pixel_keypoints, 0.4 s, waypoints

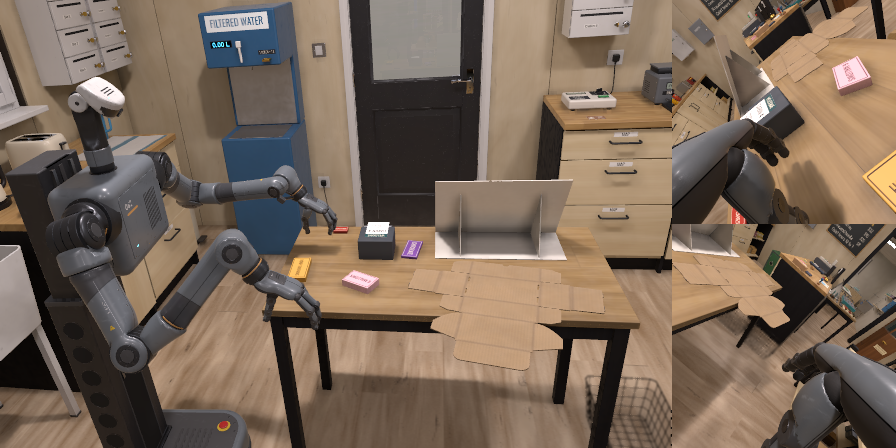R -105 217 1234, 8 89 44, 99 -3 -12, 96, tips 17 -13 122, 29 106 123, 6 107 125, -18 107 121. L -60 22 1865, 9 89 44, -98 1 18, 66, tips 17 -6 124, 27 -87 125, 6 -88 125, -16 -88 121. Base. Camera 1725, -8 -89 -44

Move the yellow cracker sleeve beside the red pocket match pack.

R448571500 L454484428445534429472533430t500500500i500500500m500500500r500500500 B500500500
